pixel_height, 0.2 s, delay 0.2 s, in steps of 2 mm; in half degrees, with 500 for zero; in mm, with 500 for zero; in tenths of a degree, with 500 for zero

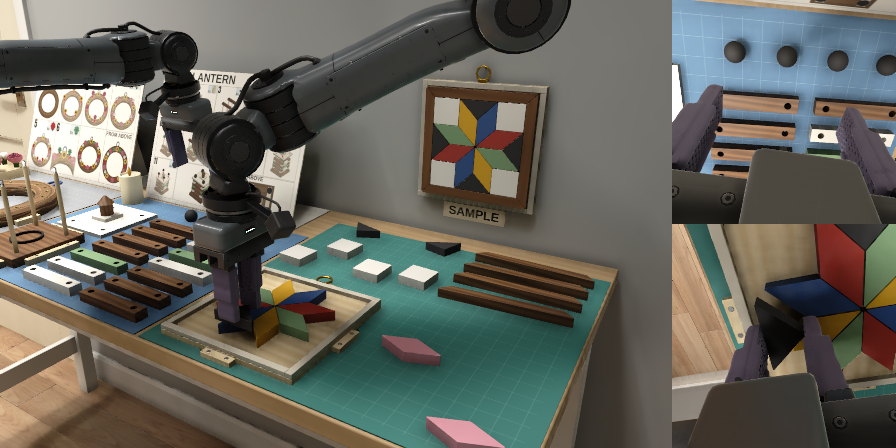R -126 360 666, 0 100 0, 53 0 85, 31. L -264 279 1077, 10 99 13, 79 0 -62, 94. Base. Camera 1219, 0 35 94, 100 1 0

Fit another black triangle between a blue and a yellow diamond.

R240313423500500500490
